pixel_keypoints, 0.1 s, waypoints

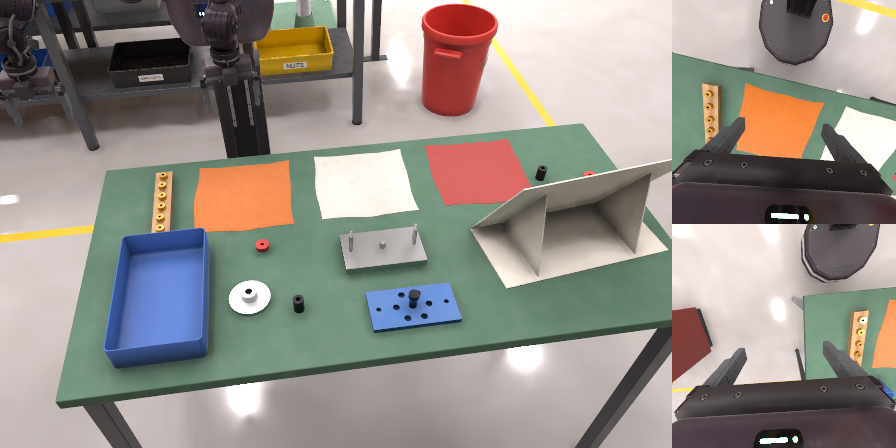R -703 -257 1359, 2 70 72, 99 -11 8, 110. L -260 -305 1426, 1 70 71, 96 -20 19, 110. Base. Camera 1872, -1 -70 -72

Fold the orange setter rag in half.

R189273500182342500237335500 L390258497419313504372333489 B500501500
